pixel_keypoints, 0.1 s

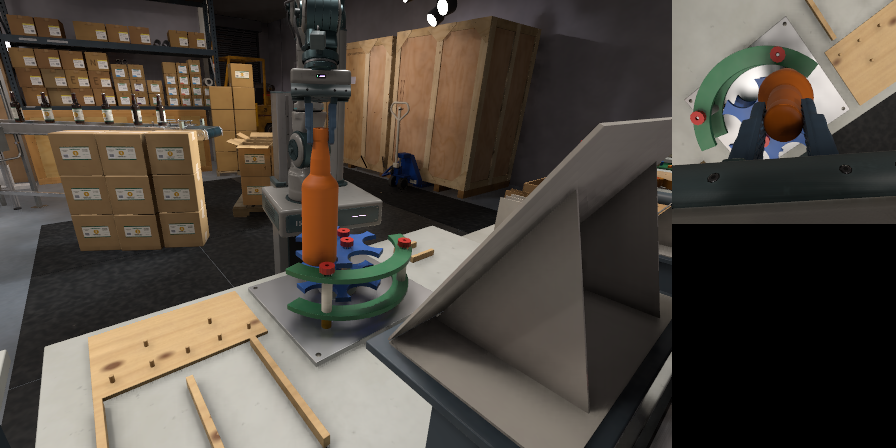R -30 -166 648, 0 99 10, -100 0 -8, 29. Base. Camera 470, 2 -93 -36

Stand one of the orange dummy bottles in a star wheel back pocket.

R484289510494384510474383511 B500500500
